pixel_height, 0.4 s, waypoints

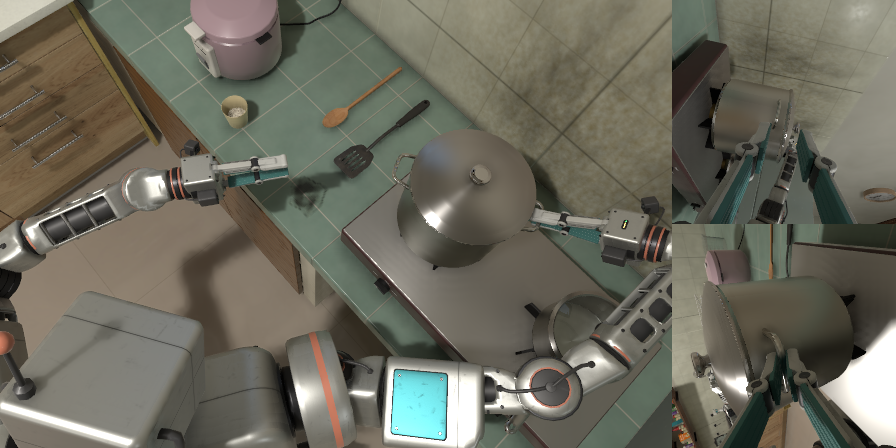R 439 897 337, -74 53 42, 49 85 -19, 7. L -79 891 435, 98 0 20, 0 -100 0, 32. Camera 1195, 4 94 34, 100 -4 0

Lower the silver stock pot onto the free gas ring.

R545219296502502499493 L277166304
